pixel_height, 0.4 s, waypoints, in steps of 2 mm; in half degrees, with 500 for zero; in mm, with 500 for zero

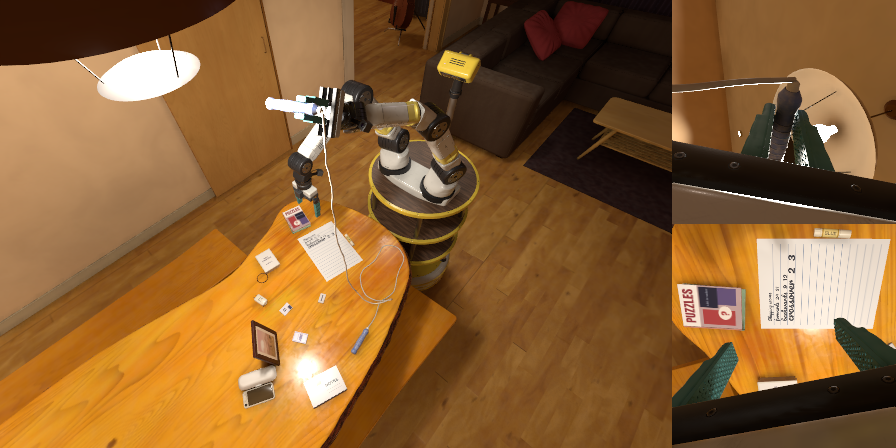R -184 1085 928, 0 100 0, 71 0 -70, 110. L -90 375 595, -43 -58 -69, 18 -80 57, 22. Camera 2104, -4 79 61, 100 6 0

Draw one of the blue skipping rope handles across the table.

R308206510500500500500 L303114846518496492478
